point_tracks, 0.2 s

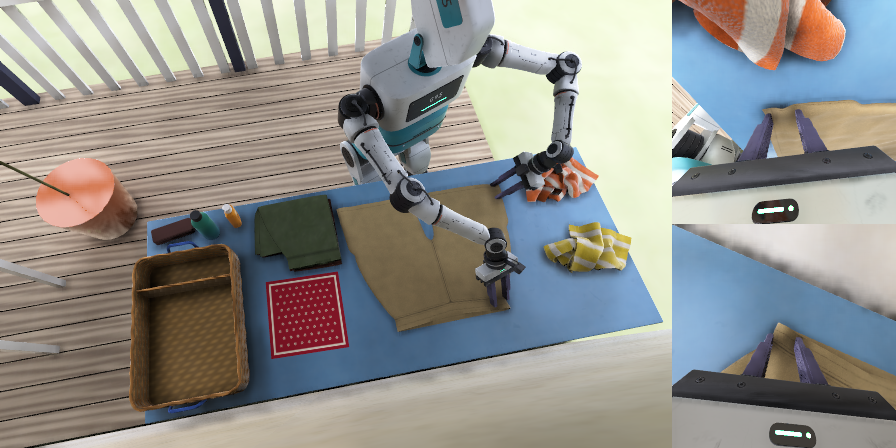R 554 254 1257, 30 79 53, -88 44 -16, 40. L 611 -128 1410, -44 41 80, 17 91 -37, 43. Base. Camera 1296, -3 -37 -93
0: (496.3, 272.4, 1.193)
1: (505.9, 293.9, 1.262)
2: (491.5, 302.2, 1.252)
10: (522.6, 173.0, 1.313)
11: (498.6, 196.6, 1.398)
12: (493.2, 182.1, 1.421)
base: (0.000, 0.000, 0.000)

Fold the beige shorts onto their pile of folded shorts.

0: (496.0, 272.9, 1.196)
1: (505.5, 294.2, 1.265)
2: (491.2, 302.5, 1.255)
10: (522.1, 173.5, 1.316)
11: (498.3, 197.0, 1.401)
12: (493.0, 182.6, 1.424)
